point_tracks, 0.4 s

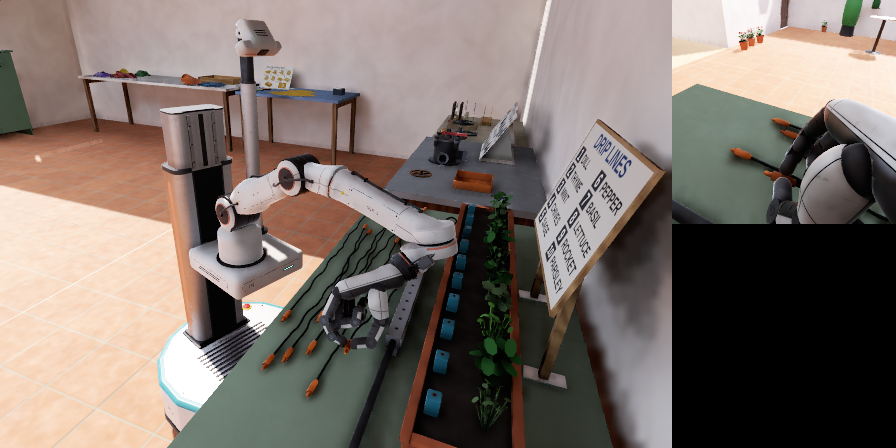R 24 256 817, -20 98 -8, -96 -18 19, 0, tips 25 53 154, 26 79 157, 10 63 90, -14 60 80, -31 59 72. Base. Camera 1420, 3 -90 -43
0: (358.1, 289.6, 0.827)
1: (351.4, 348.4, 0.815)
2: (342.0, 346.1, 0.819)
3: (0.025, 0.053, 0.154)
4: (0.026, 0.079, 0.157)
5: (0.010, 0.063, 0.090)
6: (-0.014, 0.060, 0.080)
7: (-0.031, 0.059, 0.072)
base: (0.000, 0.000, 0.000)

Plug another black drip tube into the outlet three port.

0: (359.4, 287.1, 0.827)
1: (353.4, 345.5, 0.820)
2: (344.0, 343.2, 0.824)
3: (0.026, 0.057, 0.153)
4: (0.026, 0.075, 0.155)
5: (0.010, 0.065, 0.089)
6: (-0.015, 0.060, 0.080)
7: (-0.030, 0.059, 0.072)
